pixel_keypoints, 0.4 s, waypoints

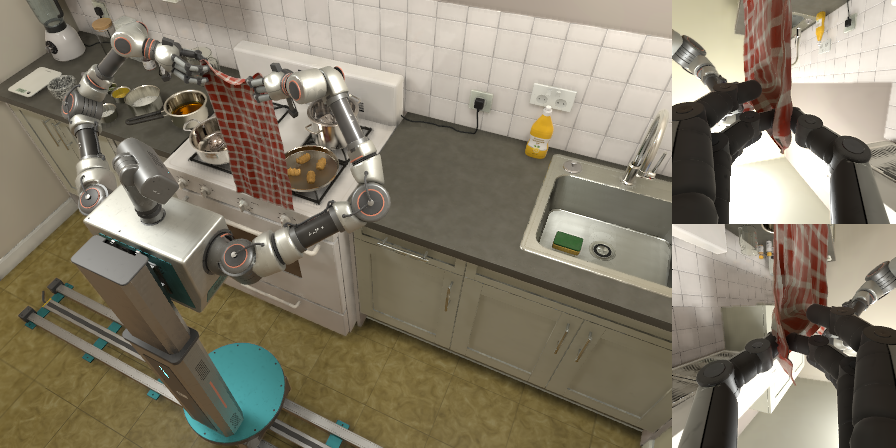R -208 -406 1454, -58 -27 77, -74 57 -35, 0, tips 0 -8 143, 23 28 147, 0 8 142, -23 28 147. L -388 -469 1526, 95 28 15, 14 -79 60, 0, tips 0 8 144, 23 -28 146, 0 -8 142, -23 -28 146. Base. Camera 2301, -8 -65 -76

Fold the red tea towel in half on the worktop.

R447290500t500505498i500499500m500490495r500500500 L331246500t500494498i500500500m500509496r500500500 B500500500
